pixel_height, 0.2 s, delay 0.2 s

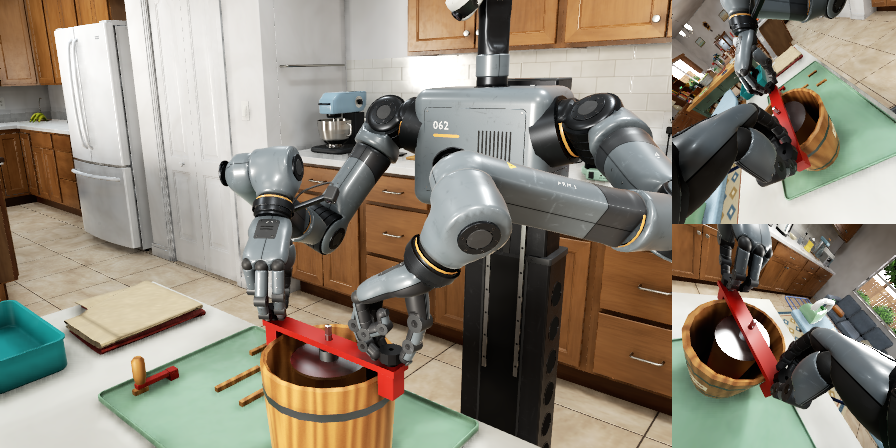R -98 342 792, 1 100 0, -17 0 -98, 21, tips 18 28 123, 25 64 124, 6 68 124, -14 43 56. L 61 341 644, -1 100 1, 80 1 -60, 22, tips 17 -28 123, 25 -67 124, 6 -66 124, -14 -43 56. Camera 576, -1 26 97, 100 3 0

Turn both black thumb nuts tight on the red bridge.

R276305234500478501499t500499500i500501500m500501500r500500500 L391347236500477500501t500501500i500499500m500499500r500500500
